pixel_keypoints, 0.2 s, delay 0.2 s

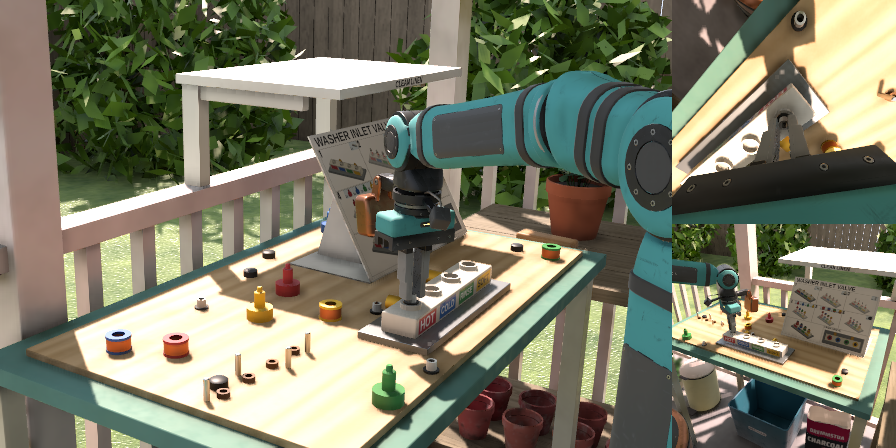R 113 97 1255, -2 96 27, -86 12 -49, 13. Base. Camera 517, 2 -96 -27

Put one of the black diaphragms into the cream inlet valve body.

R578486501583600500567604502 B500500500
